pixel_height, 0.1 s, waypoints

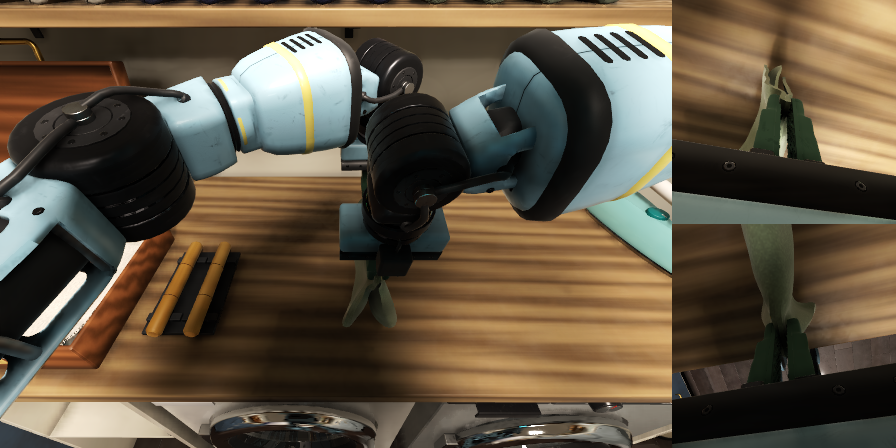R 59 312 252, -1 97 24, 100 1 1, 8. L 64 309 426, 1 99 14, 100 -1 2, 8. Base. Head 0 42. Camera 503, 0 67 74, 100 0 0

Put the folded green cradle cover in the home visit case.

R377269190500500500497 L369193194500501501497 B502570500 E501496
